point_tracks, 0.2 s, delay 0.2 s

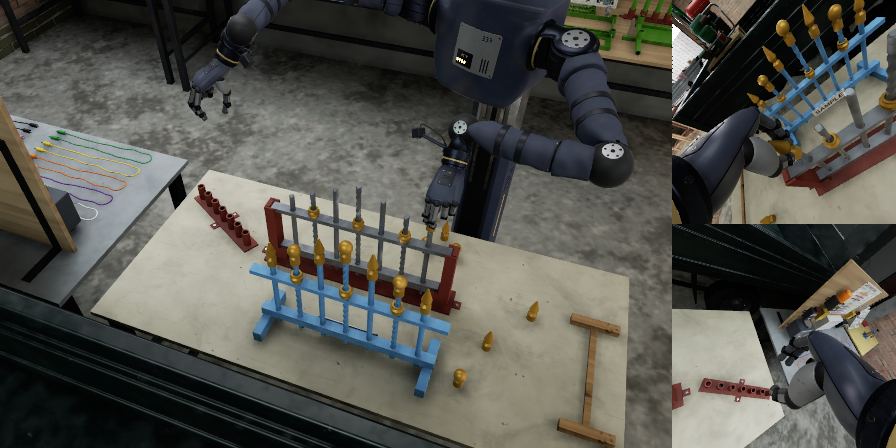R -314 -289 1455, 1 70 71, -93 27 -26, 40, tips 15 19 124, 24 74 125, 6 74 125, -10 41 66, -22 40 59. L 231 -12 1351, -1 74 67, 43 -60 67, 9, tips 15 -34 124, 23 -57 125, 6 -59 126, -10 -43 56, -22 -41 51. Base. Camera 1252, -1 -70 -71
0: (204.9, 68.8, 1.370)
1: (224.5, 108.0, 1.463)
2: (201.5, 113.2, 1.448)
3: (0.015, 0.019, 0.124)
4: (0.024, 0.074, 0.125)
5: (0.006, 0.074, 0.125)
6: (-0.010, 0.041, 0.066)
7: (-0.022, 0.040, 0.059)
10: (438.4, 178.2, 1.271)
11: (433.6, 214.5, 1.361)
12: (429.7, 221.8, 1.341)
13: (0.015, -0.034, 0.124)
14: (0.023, -0.057, 0.125)
15: (0.006, -0.059, 0.126)
16: (-0.010, -0.043, 0.056)
17: (-0.022, -0.041, 0.051)
base: (0.000, 0.000, 0.000)

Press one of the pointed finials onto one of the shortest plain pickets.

0: (204.9, 68.8, 1.370)
1: (224.4, 108.0, 1.463)
2: (201.5, 113.2, 1.448)
5: (0.006, 0.075, 0.125)
10: (438.0, 184.0, 1.281)
11: (432.7, 220.8, 1.368)
12: (430.1, 225.8, 1.355)
13: (0.016, -0.045, 0.121)
14: (0.023, -0.053, 0.124)
15: (0.006, -0.050, 0.121)
